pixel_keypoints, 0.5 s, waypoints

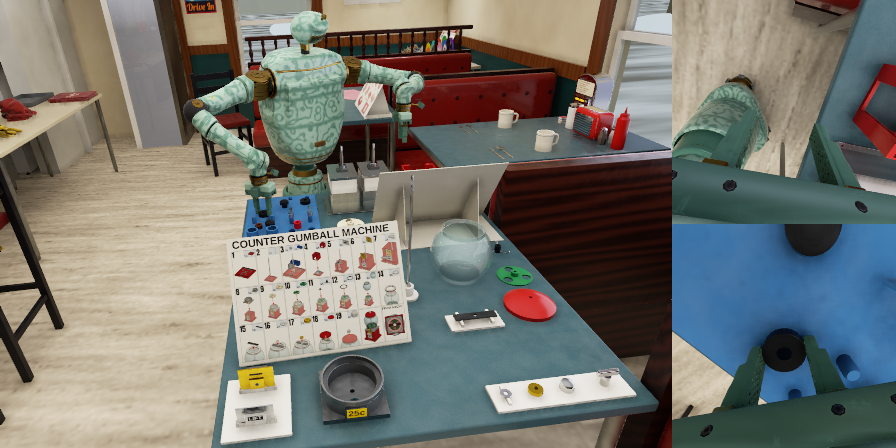R -281 -49 1760, 5 88 46, 92 14 -37, 41. L 293 -380 1994, 5 88 46, 12 46 -88, 56. Base. Camera 778, -4 -89 -46

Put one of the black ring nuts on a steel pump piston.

R423430495426472491430473499 L566330500 B500500500
